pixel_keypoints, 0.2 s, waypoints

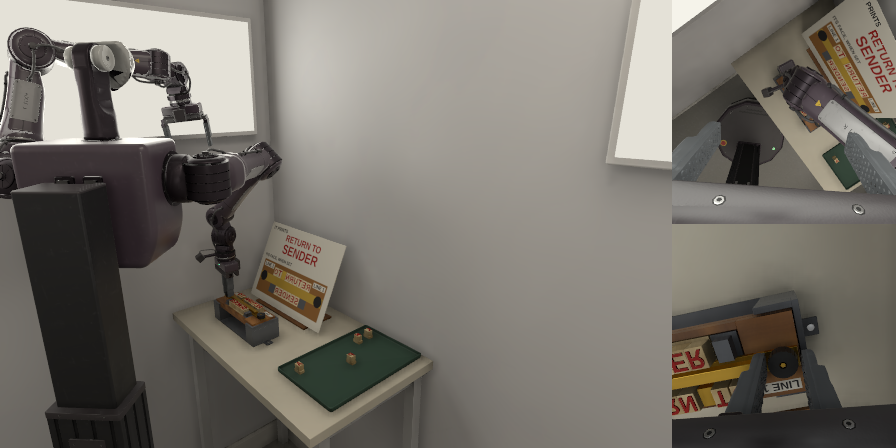R -380 238 1523, 1 96 28, -56 -22 80, 30. L -456 -250 1348, 11 91 39, 99 -12 0, 110. Base. Camera 738, -1 -96 -28

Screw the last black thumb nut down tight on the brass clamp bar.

R390551500394601503391596497 L345322500
